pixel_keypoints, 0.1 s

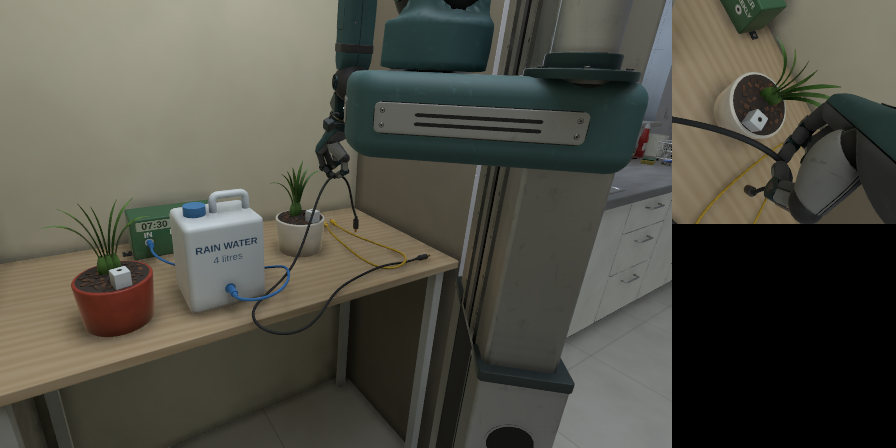R 5 -110 965, 28 90 34, -65 -8 75, 0, tips 18 37 107, 19 53 108, 7 45 63. Base. Camera 466, 4 -93 -35

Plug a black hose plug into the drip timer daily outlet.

R487360500504432500499432500t500504498i501495497m500500500 B500500500
